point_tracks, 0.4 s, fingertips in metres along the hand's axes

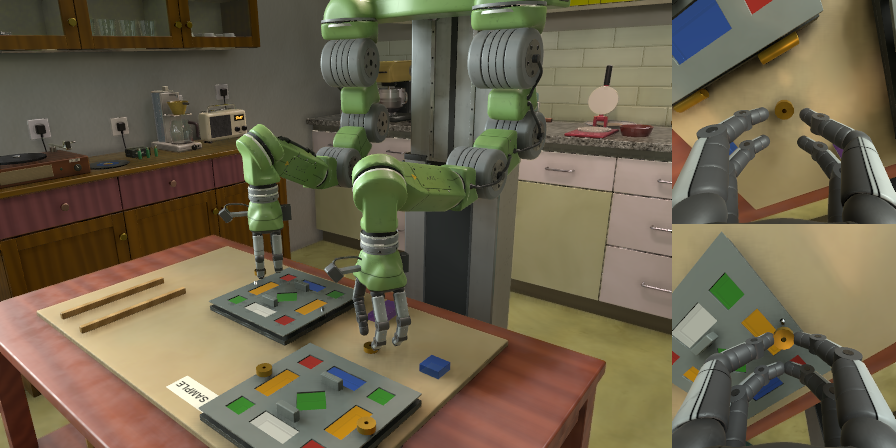R -140 93 1095, 3 95 30, -18 -29 94, 18, tips 18 -17 146, 18 17 146, -18 6 143, -18 -6 142. L 74 181 869, 3 95 30, -33 -28 90, 33, tips 19 25 147, 18 -25 146, -18 -25 147, -18 25 147. Base. Camera 480, -3 -95 -30
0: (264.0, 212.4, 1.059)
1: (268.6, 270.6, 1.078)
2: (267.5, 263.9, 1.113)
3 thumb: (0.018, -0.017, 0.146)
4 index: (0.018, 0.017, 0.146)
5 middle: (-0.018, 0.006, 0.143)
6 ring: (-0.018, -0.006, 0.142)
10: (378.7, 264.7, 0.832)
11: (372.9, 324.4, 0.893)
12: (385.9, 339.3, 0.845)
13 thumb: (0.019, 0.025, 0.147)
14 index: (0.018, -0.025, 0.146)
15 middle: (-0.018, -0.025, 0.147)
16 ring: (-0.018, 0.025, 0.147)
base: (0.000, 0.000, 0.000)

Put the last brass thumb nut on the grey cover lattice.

0: (264.0, 212.3, 1.059)
1: (268.4, 269.2, 1.084)
2: (267.7, 265.1, 1.106)
3 thumb: (0.018, -0.005, 0.141)
4 index: (0.018, 0.001, 0.140)
5 middle: (-0.018, 0.001, 0.140)
6 ring: (-0.018, -0.001, 0.140)
10: (379.8, 273.4, 0.837)
11: (375.4, 333.9, 0.892)
12: (385.2, 345.5, 0.855)
13 thumb: (0.019, 0.019, 0.147)
14 index: (0.018, -0.016, 0.146)
15 middle: (-0.018, -0.017, 0.147)
16 ring: (-0.018, 0.019, 0.147)
